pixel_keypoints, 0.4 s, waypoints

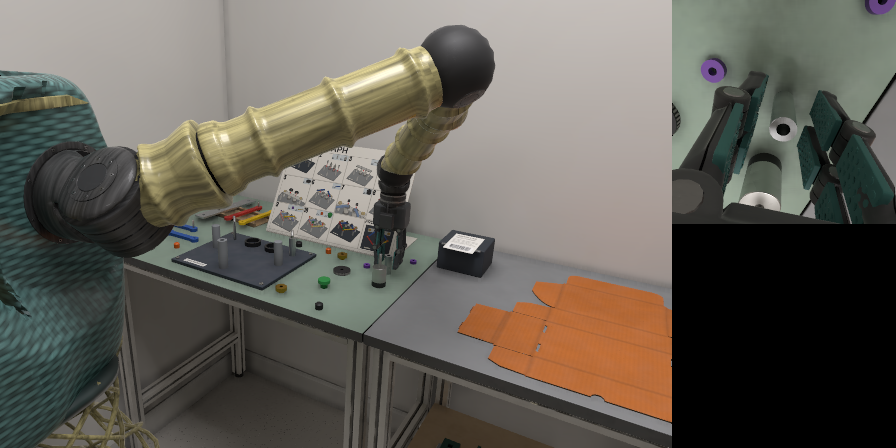R 134 86 1295, -3 94 34, 91 16 -37, 36. Base. Camera 563, 3 -94 -34

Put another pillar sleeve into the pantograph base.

R554482500548548495555550505 B500500500
